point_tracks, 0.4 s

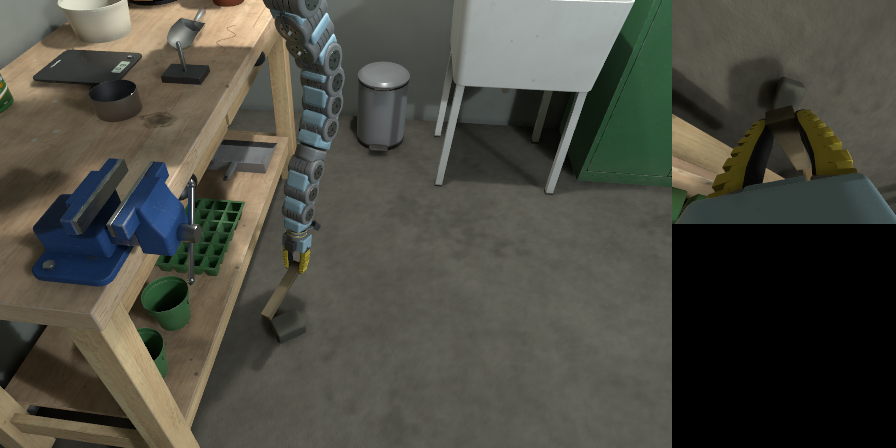R -134 144 1581, -9 84 54, 88 32 -35, 30. Base. Camera 1444, -1 -72 -70
0: (296.0, 236.8, 1.516)
1: (288.0, 264.0, 1.590)
2: (301.0, 269.3, 1.572)
base: (0.000, 0.000, 0.000)

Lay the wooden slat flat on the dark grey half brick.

0: (296.9, 244.7, 1.542)
1: (290.1, 271.6, 1.614)
2: (300.5, 275.9, 1.599)
